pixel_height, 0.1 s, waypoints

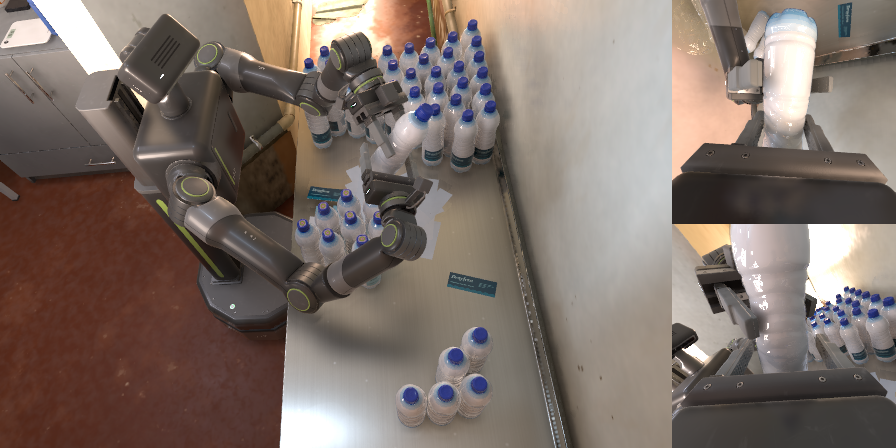R -1 762 619, -9 3 100, 88 48 7, 90. L 26 716 600, 40 51 -77, 71 35 60, 55. Camera 1151, -12 85 51, 99 14 0

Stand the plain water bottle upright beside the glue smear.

R386154389500500500456 L399144437499500500491
